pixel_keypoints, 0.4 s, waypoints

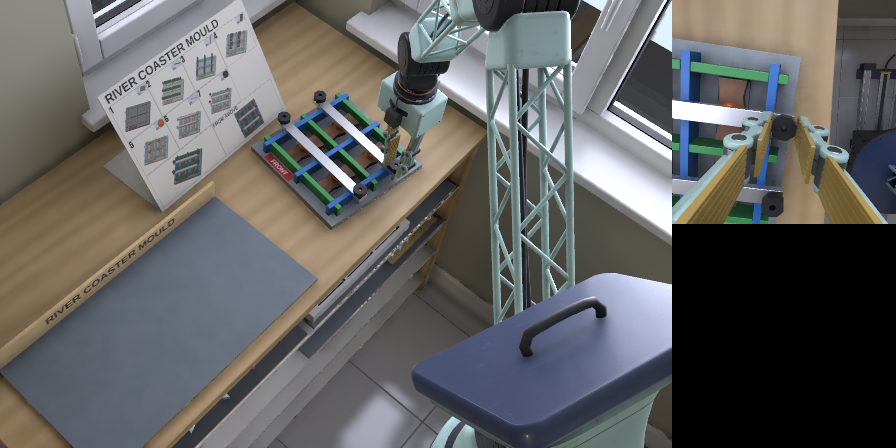R 138 -141 1806, -9 55 83, 66 66 -37, 30. Camera 2289, 9 -55 -83

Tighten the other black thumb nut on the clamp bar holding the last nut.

R568355500550394501569418499
